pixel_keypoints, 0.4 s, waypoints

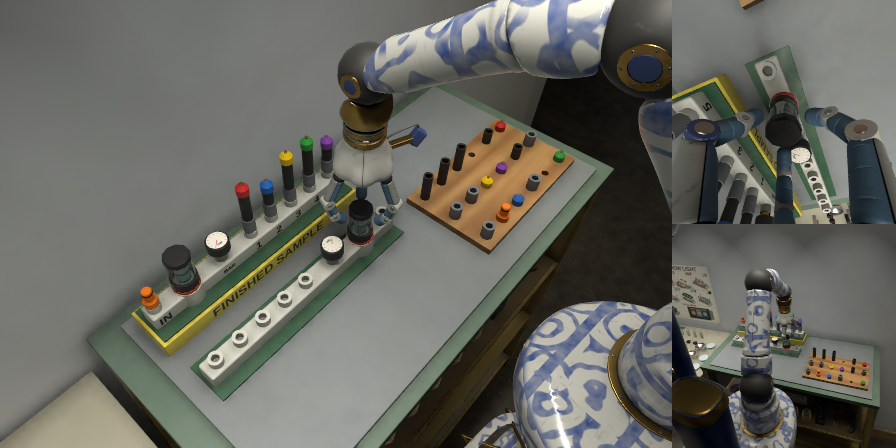R 39 -25 872, 0 64 77, -6 77 -63, 51, tips 0 -33 147, 29 17 147, -29 17 146. Base. Camera 770, -1 -64 -77

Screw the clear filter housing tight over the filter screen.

R527392501524453498523498504t500506500i495497500m504498501
